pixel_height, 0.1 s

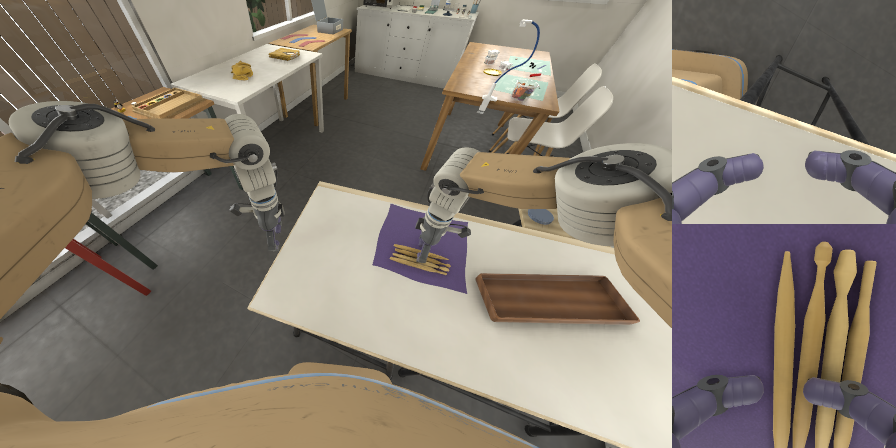R 250 587 364, 0 100 0, -33 0 -95, 26, tips 0 -21 130, 0 21 131. L -164 535 373, 0 100 0, -7 0 100, 26, tips 0 22 130, 0 -21 131. Base. Camera 598, 0 78 62, 100 0 0

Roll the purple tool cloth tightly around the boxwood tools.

R419250014500500500499t500500500i500500500 L277238063500500500499t500500500i500500500
